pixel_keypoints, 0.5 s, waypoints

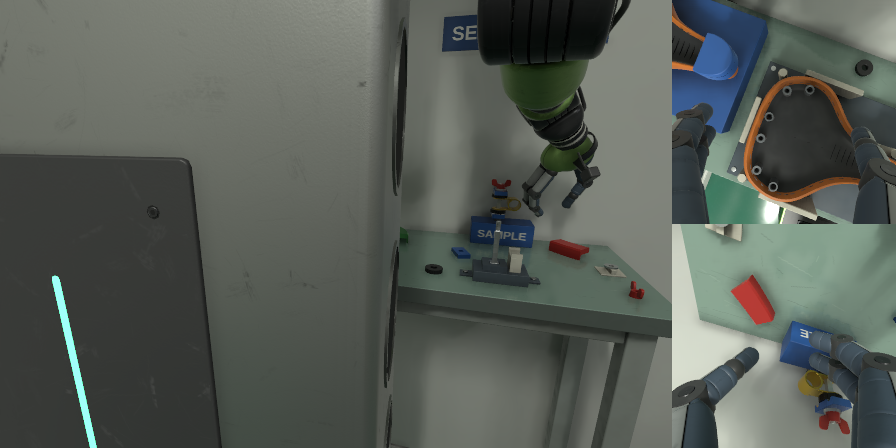R 436 -40 767, 10 78 62, -99 16 -5, 48, tips 0 -33 145, 12 32 146, -12 32 147. L -328 -112 901, -3 76 65, 100 5 -1, 126, tips 0 75 145, 12 -74 147, -12 -74 147. Base. Camera 285, 0 -96 -28

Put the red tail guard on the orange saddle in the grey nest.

R759420510749488521725506493t500500500i500500500m500500500 L351359500 B500500500
